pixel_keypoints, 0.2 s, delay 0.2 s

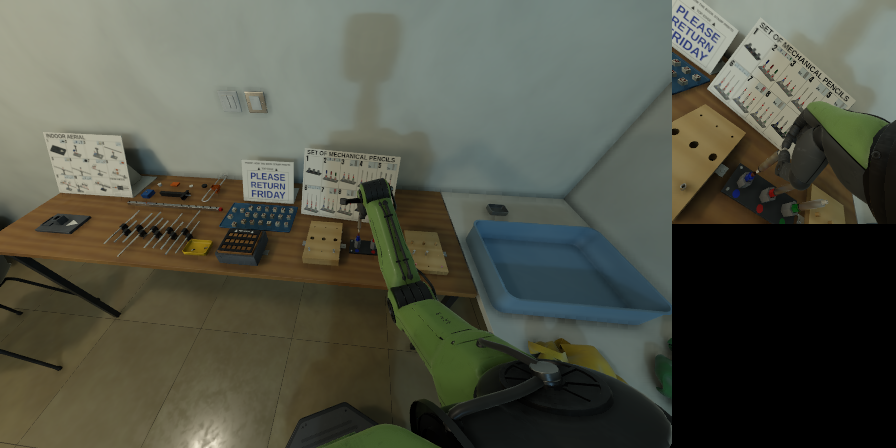R 91 -37 805, 1 64 77, 3 -77 64, 0, tips 17 37 106, 19 54 108, 7 44 66, -10 41 58. Base. Head -17 45. Camera 737, 0 -70 -71

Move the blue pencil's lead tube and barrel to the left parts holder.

R512442500511483500510477500t501502499i501497498m500500500r500500500 B500500500
